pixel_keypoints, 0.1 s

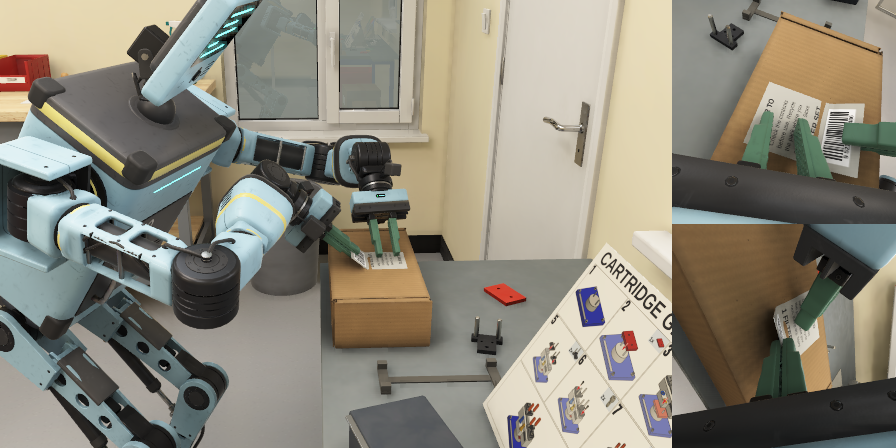R 31 51 1250, 77 59 25, 64 -73 -26, 0. L 100 50 1269, 13 89 -43, -98 7 -16, 24. Base. Camera 616, 0 -93 -36

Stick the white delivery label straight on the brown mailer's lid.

R467483500513541499518534501 L540461501539544503561541503 B500500500
